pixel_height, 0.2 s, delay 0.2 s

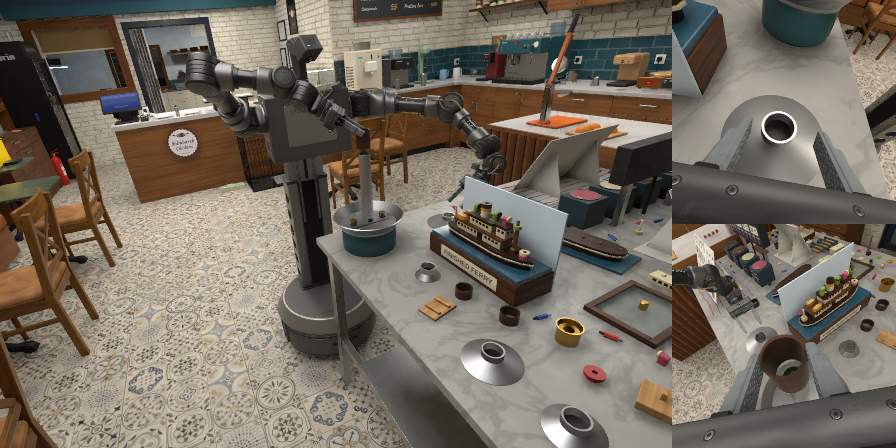R 57 254 1177, 82 57 -6, -7 0 -100, 47. L 429 600 1316, -77 58 -28, -35 -1 94, 68. Base. Camera 680, -4 44 89, 100 9 0

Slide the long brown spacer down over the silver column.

R360133416500500500495 L456201081 B500500500
